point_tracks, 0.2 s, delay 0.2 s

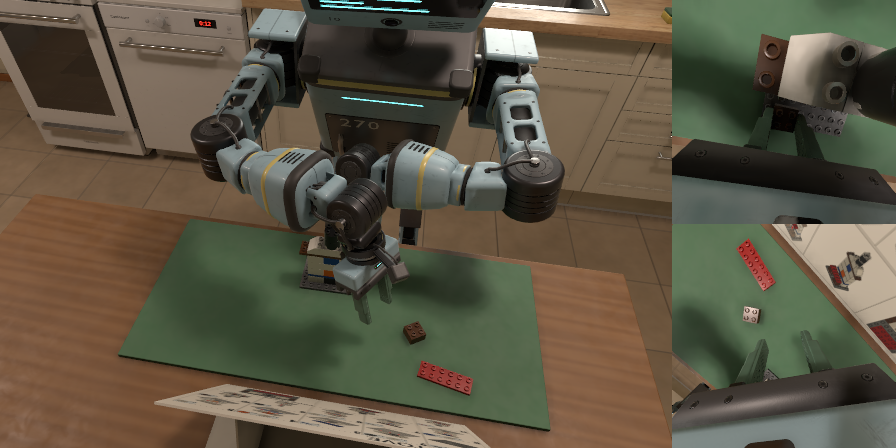R 68 142 852, 18 79 58, -67 53 -52, 46. L 32 66 1048, -5 85 52, -99 -12 10, 31. Base. Camera 843, 1 -69 -72
0: (364.5, 252.4, 0.783)
1: (386.3, 293.6, 0.869)
2: (362.2, 317.3, 0.835)
10: (354.1, 204.7, 0.985)
11: (338.3, 252.3, 1.050)
12: (361.8, 255.3, 1.045)
base: (0.000, 0.000, 0.000)

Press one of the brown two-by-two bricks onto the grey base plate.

0: (364.3, 252.7, 0.783)
1: (386.2, 293.8, 0.869)
2: (362.1, 317.5, 0.835)
10: (353.7, 209.6, 0.995)
11: (341.5, 256.8, 1.060)
12: (357.9, 259.0, 1.056)
